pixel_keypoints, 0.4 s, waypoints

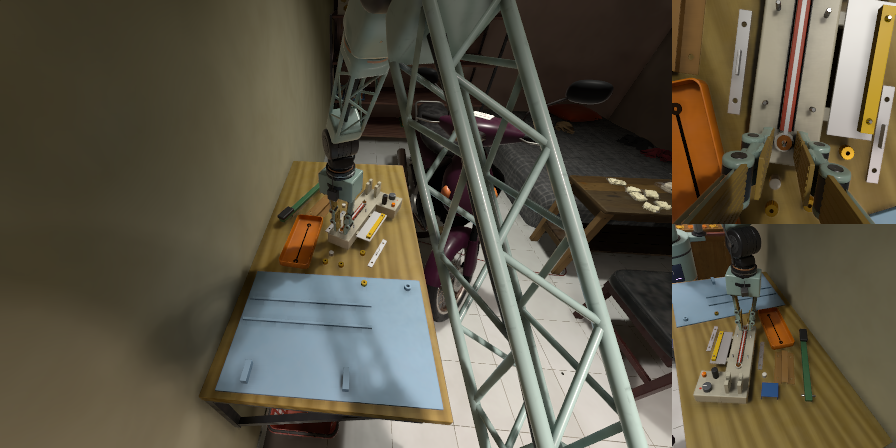R 22 7 987, 3 70 71, 87 33 -36, 26. Camera 760, 0 -74 -68

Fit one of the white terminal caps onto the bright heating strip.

R503458478497492482510500478
